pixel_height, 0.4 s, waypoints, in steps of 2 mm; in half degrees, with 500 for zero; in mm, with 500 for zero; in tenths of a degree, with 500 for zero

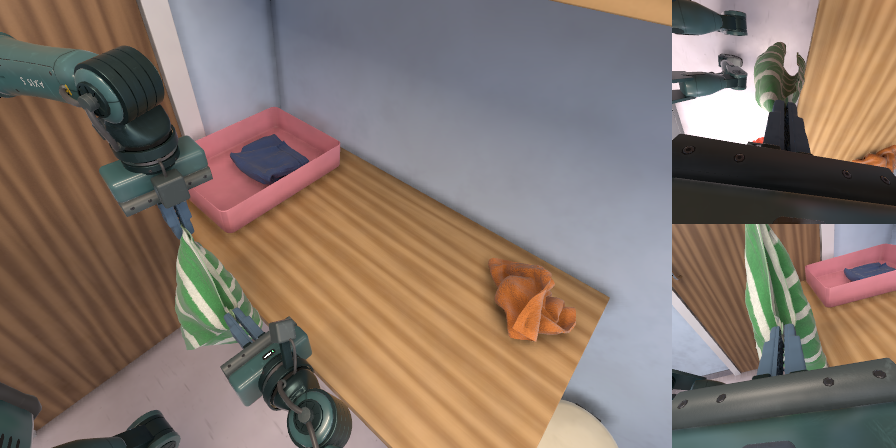R -145 502 274, -65 20 73, 75 -1 66, 4. L -213 377 350, 0 100 0, 76 0 65, 3. Base. Camera 1475, 1 72 69, 100 -2 0

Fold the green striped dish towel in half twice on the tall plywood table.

R235319487500500500503 L181226549500500500497 B500500500
